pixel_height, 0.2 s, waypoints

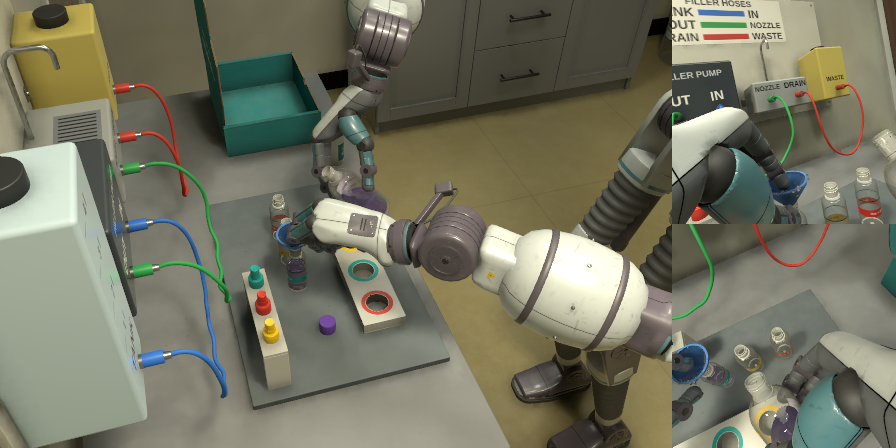R 11 772 943, 23 73 -64, -79 52 32, 46, tips 22 24 153, 30 91 154, 6 91 155. L -57 774 811, -51 75 43, 84 55 4, 9, tips 21 -37 154, 24 -79 155, 8 -54 93. Base. Camera 901, -1 67 74, 100 2 0

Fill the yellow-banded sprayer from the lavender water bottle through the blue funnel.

R351180129497500506485t503538489i499474493m501486496 L308239126500500500501t500500500i500499500m500500500 B500500500
